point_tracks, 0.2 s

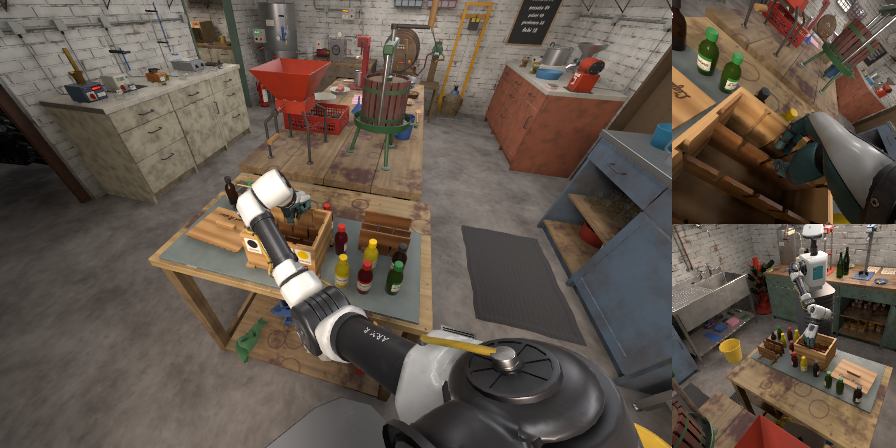R -134 -18 785, 0 71 70, 24 -69 69, 14, tips 14 33 124, 23 62 125, 6 62 125, -10 40 66, -21 39 59. Base. Head -35 40. Camera 664, 2 -74 -67
0: (287.5, 186.6, 0.700)
1: (290.9, 221.0, 0.773)
2: (294.6, 213.8, 0.797)
3: (0.014, 0.033, 0.124)
4: (0.023, 0.062, 0.125)
5: (0.006, 0.062, 0.125)
6: (-0.010, 0.040, 0.066)
7: (-0.021, 0.039, 0.059)
base: (0.000, 0.000, 0.000)
head: (-0.603, 0.706)

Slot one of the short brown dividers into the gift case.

0: (300.6, 176.5, 0.689)
1: (302.6, 212.5, 0.761)
2: (306.1, 205.5, 0.784)
3: (0.015, 0.032, 0.124)
